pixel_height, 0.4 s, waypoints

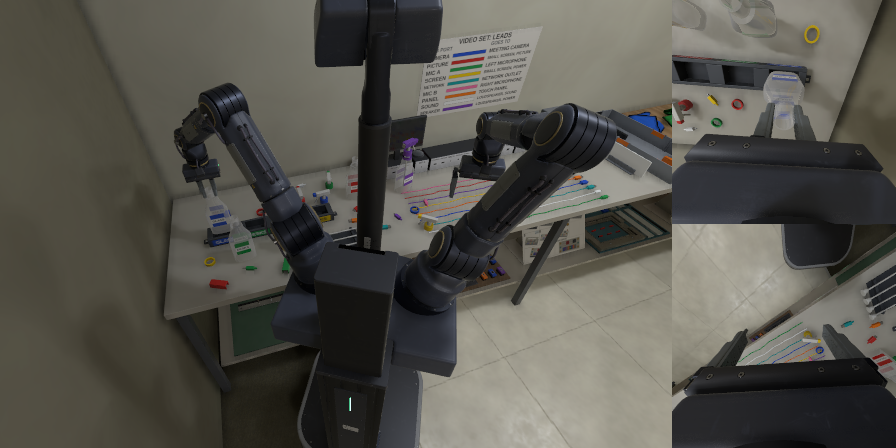R 385 651 798, 0 100 0, -97 0 24, 110. L -468 743 959, 0 100 1, -96 0 -28, 26. Base. Camera 970, -2 69 73, 100 3 0

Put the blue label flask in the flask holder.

R472195319500500500500 L212200194501500501490 B500500500
